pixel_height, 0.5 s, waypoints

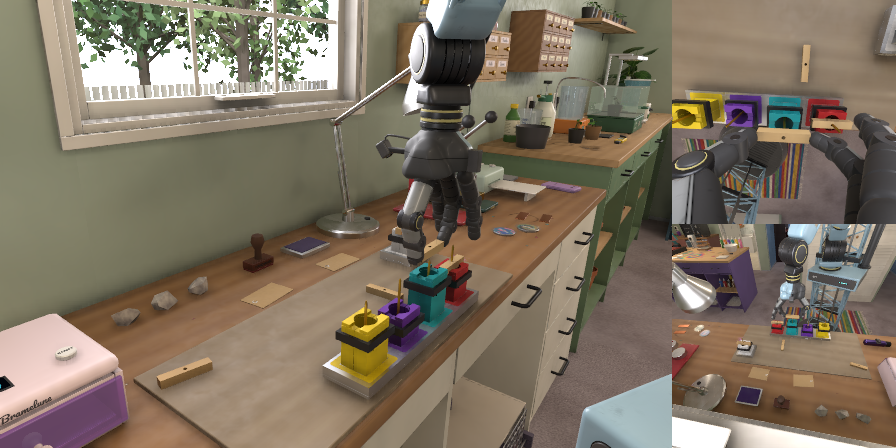R 152 263 701, 0 100 0, 62 0 79, 68, tips 0 -47 174, 30 99 174, 0 44 175, -30 99 174. Camera 415, 0 32 95, 100 -1 0

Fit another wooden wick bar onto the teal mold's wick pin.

R429242150499500500485t500505500i500500500m500492499r500500500
